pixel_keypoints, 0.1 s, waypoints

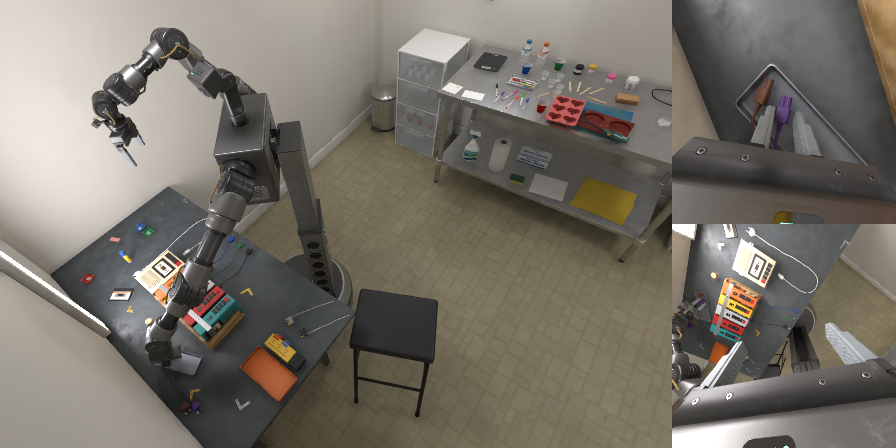R -748 -267 1399, 10 62 78, -8 -78 63, 110. L -694 556 1552, -24 43 87, 94 -14 32, 26. Base. Camera 1511, -10 -62 -78

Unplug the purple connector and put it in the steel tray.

R284354500 L327690484340693487325698484 B500500500
